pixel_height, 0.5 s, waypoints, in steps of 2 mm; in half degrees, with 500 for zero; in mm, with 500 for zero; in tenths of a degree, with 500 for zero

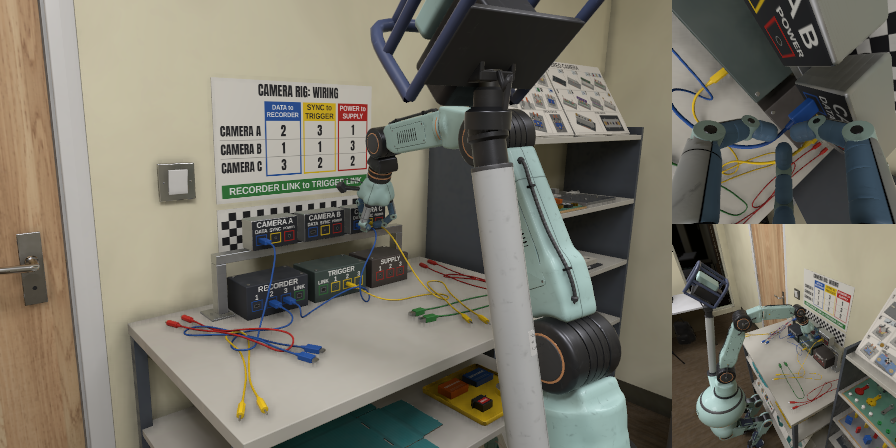R 90 271 1321, -11 91 41, 47 -31 83, 15, tips 0 -16 133, 13 8 132, -13 7 132. Base. Camera 1296, 0 20 98, 100 0 0

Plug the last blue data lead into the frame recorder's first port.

R371218524500500500504t500499500i501501501m497501500
